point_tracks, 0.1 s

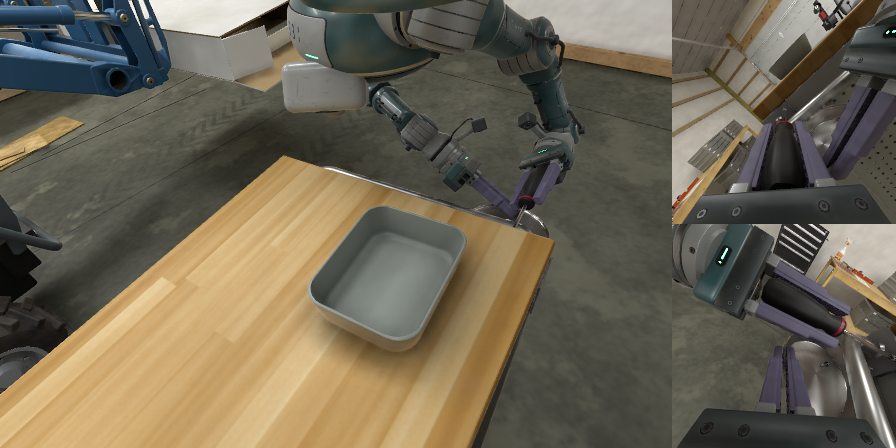R 333 -28 761, 74 67 -11, -46 38 -80, 5. L 329 -41 689, -56 63 -54, -56 19 81, 32. Camera 1395, -14 -71 -69
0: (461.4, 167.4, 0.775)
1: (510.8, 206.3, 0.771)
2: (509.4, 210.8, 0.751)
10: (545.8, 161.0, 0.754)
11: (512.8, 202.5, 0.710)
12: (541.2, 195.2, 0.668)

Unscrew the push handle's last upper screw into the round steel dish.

0: (461.1, 167.7, 0.774)
1: (510.5, 207.0, 0.768)
2: (509.3, 210.7, 0.752)
10: (545.9, 160.9, 0.755)
11: (521.4, 199.9, 0.697)
12: (532.4, 197.1, 0.681)
